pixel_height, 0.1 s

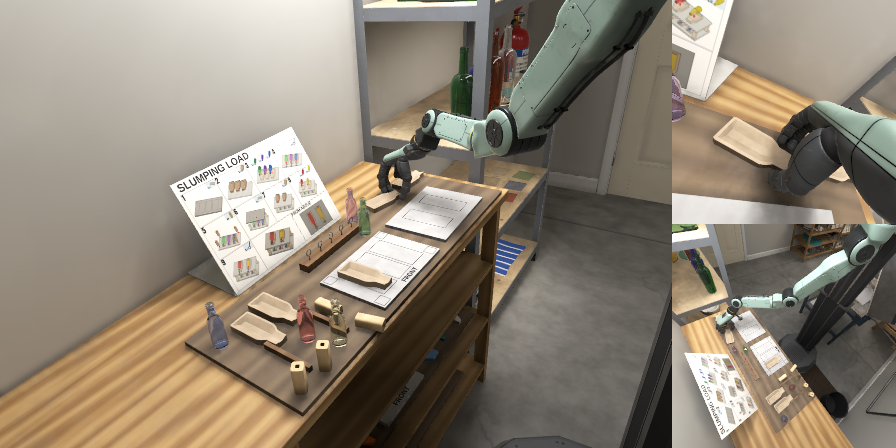R 116 664 1312, -11 99 -9, -62 0 78, 46, tips 20 23 149, 31 89 150, 8 89 149, -14 48 80. Base. Camera 697, -5 50 86, 100 10 0

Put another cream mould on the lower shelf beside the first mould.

R394191032500500500501t500500500i500501500m500500500r500500500
